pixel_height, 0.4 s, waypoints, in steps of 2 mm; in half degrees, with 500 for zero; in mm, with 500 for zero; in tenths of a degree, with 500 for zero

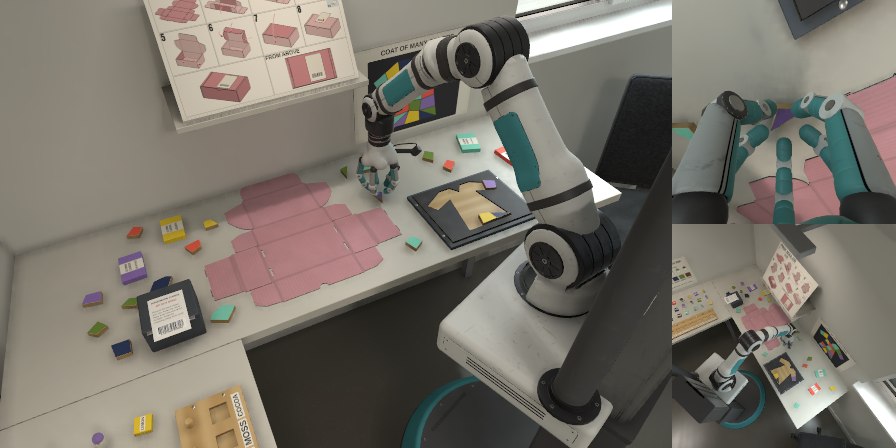R 75 847 1057, 0 100 0, -85 0 -53, 35, tips 0 -25 147, 24 -8 146, 15 20 146, -15 20 146, -24 -8 147. Base. Camera 1688, -4 68 73, 100 6 0

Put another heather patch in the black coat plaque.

R378192407500500500499t500500500i500500500m501500500r500500500l500500500 B500500500
